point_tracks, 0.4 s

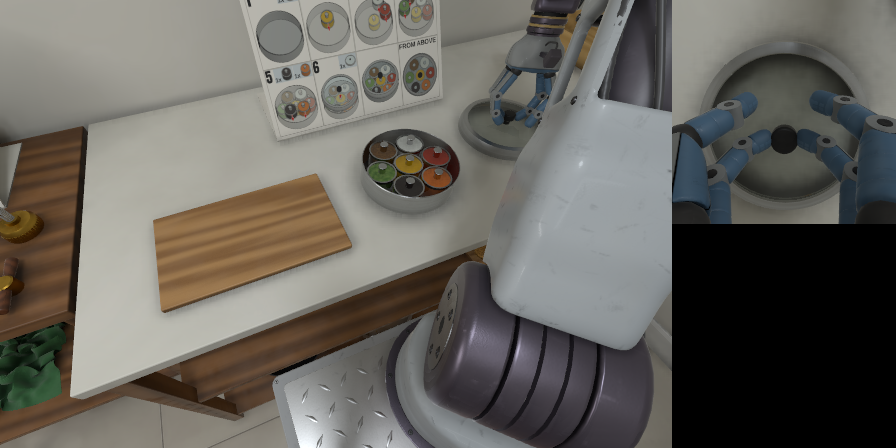R 371 -227 670, -4 80 60, -99 -11 9, 42, tips 18 -29 147, 18 29 147, -18 18 145, -18 -18 145. Camera 472, 0 -57 -82
0: (535.3, 51.3, 0.597)
1: (526.9, 116.5, 0.667)
2: (496.2, 114.1, 0.672)
3: (0.018, -0.029, 0.147)
4: (0.018, 0.029, 0.147)
5: (-0.018, 0.018, 0.145)
6: (-0.018, -0.018, 0.145)

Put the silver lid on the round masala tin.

0: (540.7, 38.2, 0.575)
1: (531.5, 107.1, 0.645)
2: (499.7, 104.6, 0.651)
5: (-0.018, 0.001, 0.138)
6: (-0.018, -0.001, 0.138)
